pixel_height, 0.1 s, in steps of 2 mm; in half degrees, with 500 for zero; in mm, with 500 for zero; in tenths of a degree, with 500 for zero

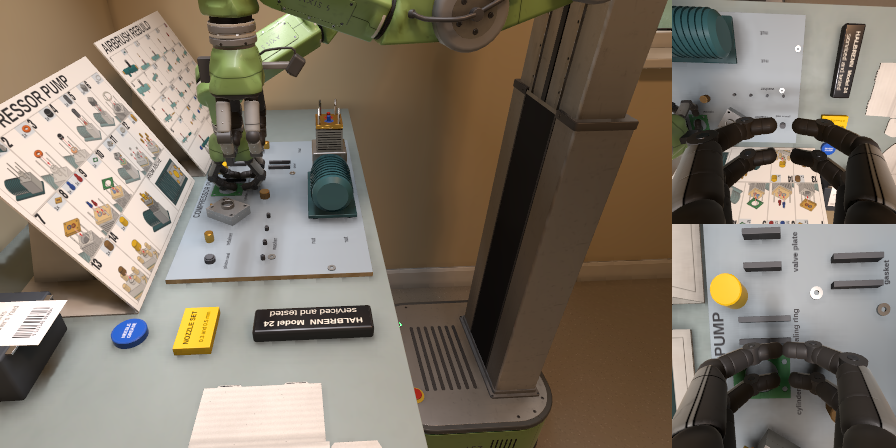R -213 465 868, -1 96 29, 100 0 5, 0, tips 18 -8 130, 18 5 130, -18 12 130, -18 -12 130. L -132 268 601, 0 100 0, 6 0 -100, 14, tips 18 15 131, 18 -15 131, -18 -15 130, -18 15 131. Base. Camera 1278, 0 55 84, 100 0 0

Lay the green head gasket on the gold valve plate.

R240181409500500500500t500501499i500498499m500496499r500504498 L246151505500500500501i500500500m500500500r500500500 B500500500
